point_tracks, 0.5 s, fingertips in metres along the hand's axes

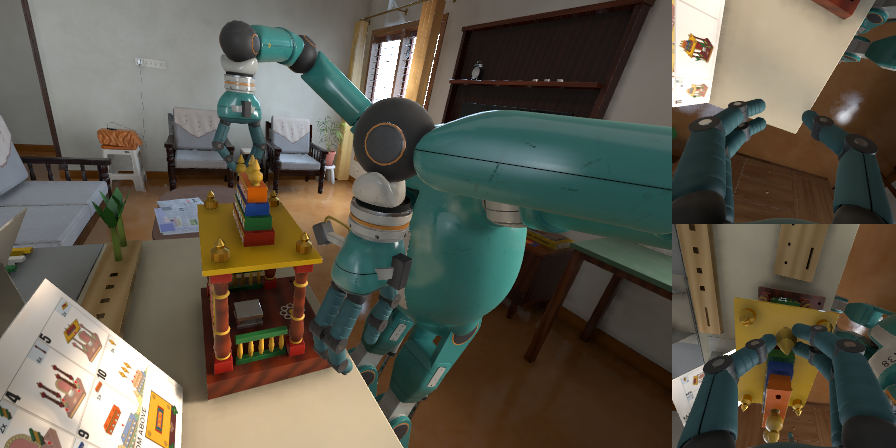R -212 -134 686, -12 91 39, 81 -14 57, 16, tips 0 -17 145, 12 17 147, -12 17 146. L 24 141 366, -12 92 38, 71 -19 67, 40, tips 0 29 145, 12 -28 146, -12 -28 146. Base. Camera 539, 12 -92 -38
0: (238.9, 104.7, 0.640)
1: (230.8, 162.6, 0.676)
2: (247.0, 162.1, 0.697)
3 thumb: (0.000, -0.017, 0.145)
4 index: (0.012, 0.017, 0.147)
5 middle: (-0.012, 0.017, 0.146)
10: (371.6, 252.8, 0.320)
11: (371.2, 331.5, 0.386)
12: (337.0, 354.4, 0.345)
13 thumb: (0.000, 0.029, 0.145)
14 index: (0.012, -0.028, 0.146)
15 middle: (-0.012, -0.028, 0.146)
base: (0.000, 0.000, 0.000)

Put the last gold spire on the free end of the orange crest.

0: (247.2, 69.3, 0.550)
1: (241.2, 138.3, 0.589)
2: (251.8, 138.5, 0.602)
3 thumb: (0.000, -0.012, 0.144)
4 index: (0.012, 0.014, 0.146)
5 middle: (-0.012, 0.015, 0.146)
10: (371.8, 252.7, 0.320)
11: (371.2, 331.4, 0.386)
12: (337.1, 354.2, 0.346)
